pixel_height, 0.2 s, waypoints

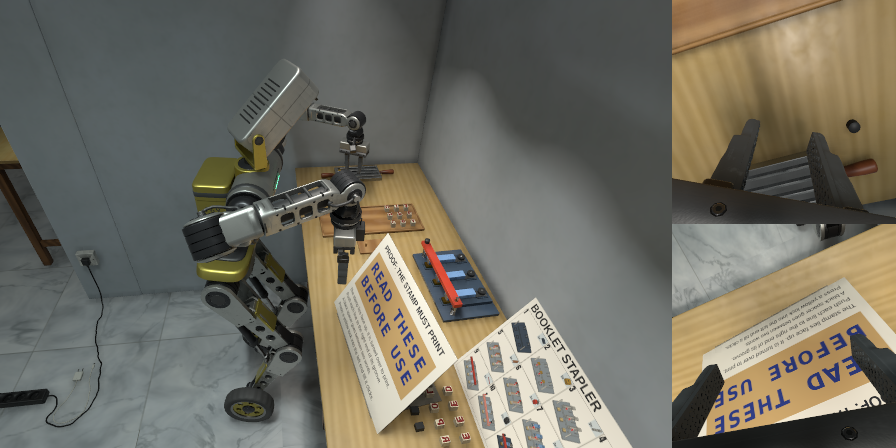R 40 681 710, 0 100 0, 3 0 100, 110. L 102 874 1460, 0 100 0, -93 1 35, 42. Base. Camera 1009, 2 63 78, 100 -4 0

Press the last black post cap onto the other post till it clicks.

R342260328500500500500 L342166129500501500500 B500500500
